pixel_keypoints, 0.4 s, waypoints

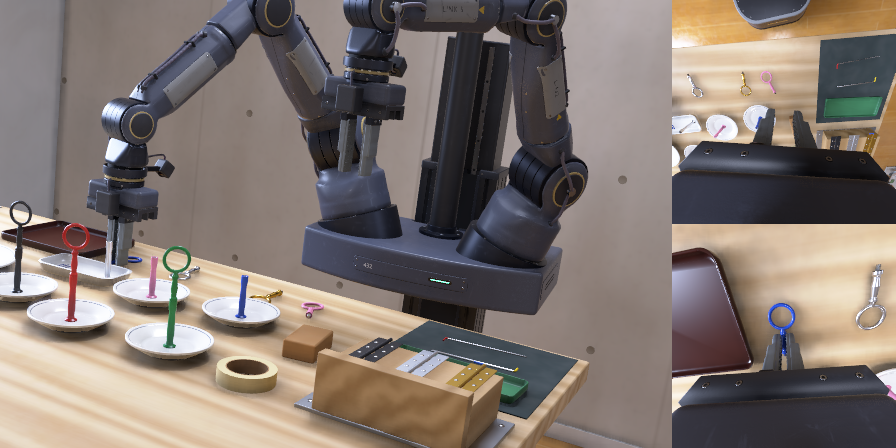R -356 54 1509, -13 97 21, 85 21 -47, 6. L 28 -84 1321, -12 97 21, 79 22 -57, 25. Camera 1223, 12 -97 -21

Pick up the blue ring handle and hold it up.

R292379483287485489296489489 L529286500531416500506407500
